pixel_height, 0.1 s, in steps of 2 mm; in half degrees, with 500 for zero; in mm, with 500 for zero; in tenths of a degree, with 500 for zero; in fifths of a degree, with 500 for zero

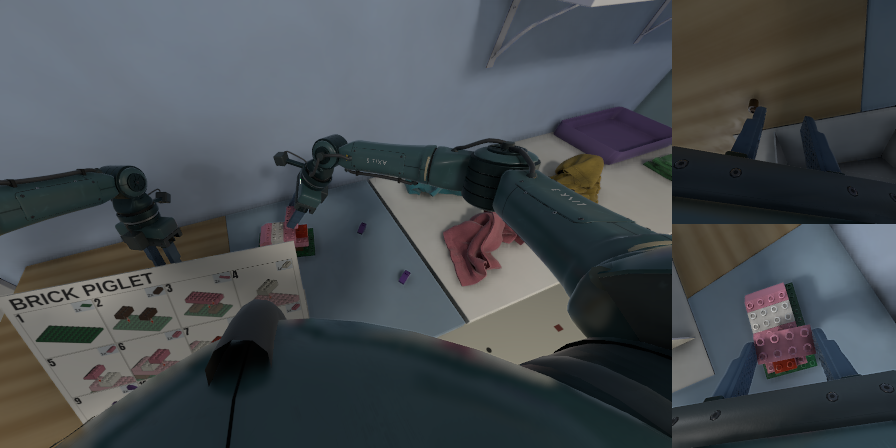R -111 489 447, -49 87 -2, -4 0 100, 62. L -393 519 313, 6 96 -28, 98 -12 -18, 40. Base. Head -15 50. Camera 1365, 0 77 64, 100 0 0

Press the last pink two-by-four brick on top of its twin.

R288219433500491502490 L154270417496484508500 B500500500 E501499
